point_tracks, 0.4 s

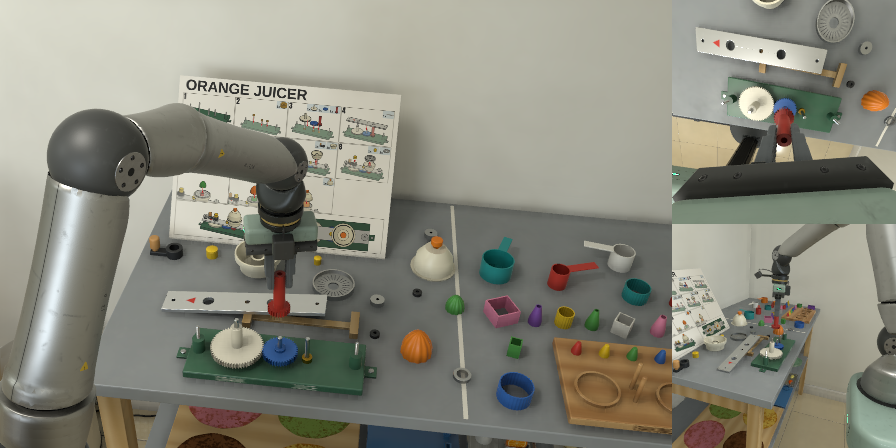R -92 91 1233, -6 81 59, 98 -6 18, 19. Base. Camera 990, 5 -81 -59
0: (279.6, 219.6, 1.162)
1: (266.7, 279.7, 1.230)
2: (290.3, 277.9, 1.237)
base: (0.000, 0.000, 0.000)

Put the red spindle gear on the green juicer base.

0: (310.4, 244.3, 1.171)
1: (297.4, 302.7, 1.239)
2: (318.4, 301.1, 1.245)
